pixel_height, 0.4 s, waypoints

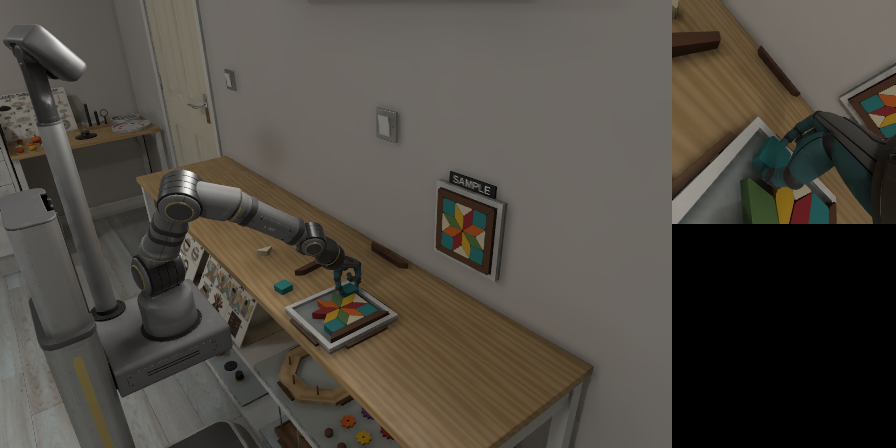R -2 730 1103, 2 100 0, 82 -1 57, 23, tips 13 14 104, 13 62 105, 6 37 55. Base. Camera 764, -2 44 90, 100 5 0

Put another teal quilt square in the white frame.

R349288030500500500486t500506499i500494499m500500500 B500501500
